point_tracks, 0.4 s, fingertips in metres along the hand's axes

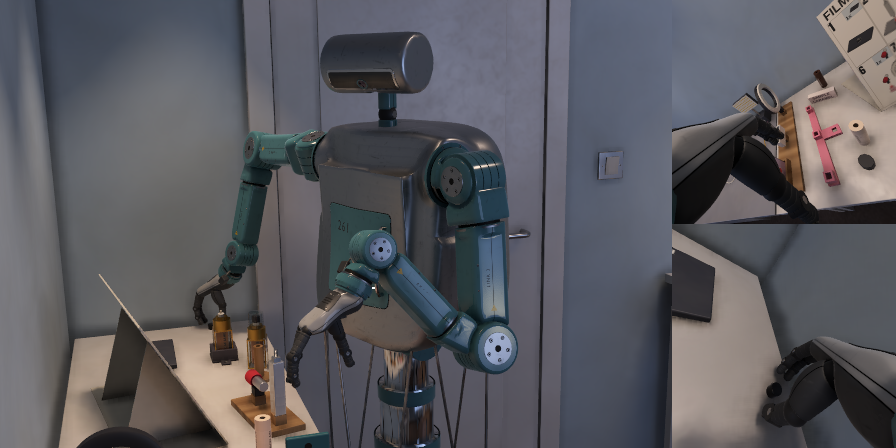R -340 264 2279, 3 98 20, -86 -8 50, 47, tips 15 16 124, 24 77 126, 7 77 126. L -25 246 1416, 3 98 20, 81 -14 57, 96, tips 15 12 123, 21 -106 124, 4 -106 125. Base. Camera 735, -3 -98 -20
0: (208.0, 277.0, 2.255)
1: (220.2, 321.1, 2.262)
2: (201.1, 317.8, 2.295)
3 thumb: (0.015, 0.016, 0.124)
4 index: (0.024, 0.077, 0.126)
5 middle: (0.007, 0.077, 0.126)
10: (318.1, 300.1, 1.392)
11: (347.8, 359.8, 1.450)
12: (291.9, 376.3, 1.383)
13 thumb: (0.015, 0.012, 0.123)
14 index: (0.021, -0.106, 0.124)
15 middle: (0.004, -0.106, 0.125)
base: (0.000, 0.000, 0.000)

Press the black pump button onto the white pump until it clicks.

0: (208.3, 279.4, 2.256)
1: (218.3, 323.1, 2.268)
2: (203.5, 320.5, 2.293)
3 thumb: (0.015, 0.022, 0.124)
4 index: (0.024, 0.068, 0.126)
5 middle: (0.007, 0.068, 0.126)
10: (318.1, 300.6, 1.392)
11: (347.9, 360.2, 1.450)
12: (291.9, 376.8, 1.383)
